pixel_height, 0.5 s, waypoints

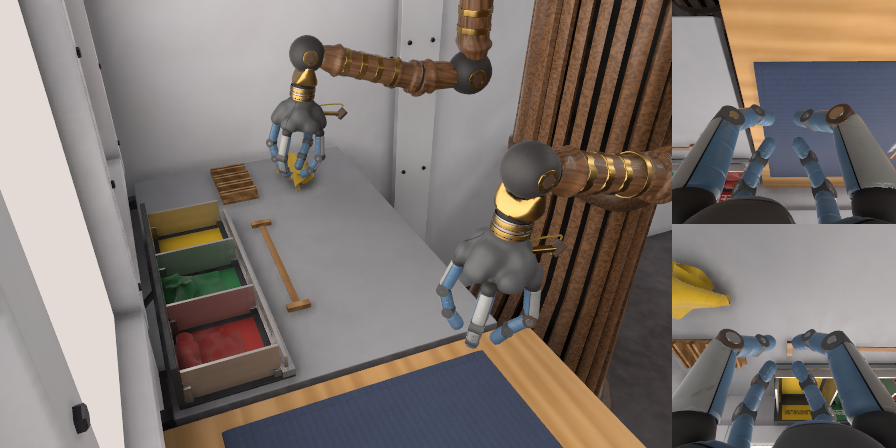R -120 656 1284, -17 98 -6, -40 -13 -91, 40, tips 0 -30 179, 30 0 179, 0 30 179, -30 0 179. L 219 654 698, -16 98 -6, 90 12 -42, 44, tips 0 32 178, 31 0 179, 0 -32 179, -32 0 179. Base. Camera 794, -1 54 84, 100 2 0

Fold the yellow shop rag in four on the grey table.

R292167138500500500500t500500500i501500499m500500500r500500500 L477326141500500501500t500500500i500500500m500500500r500500500 B498461438
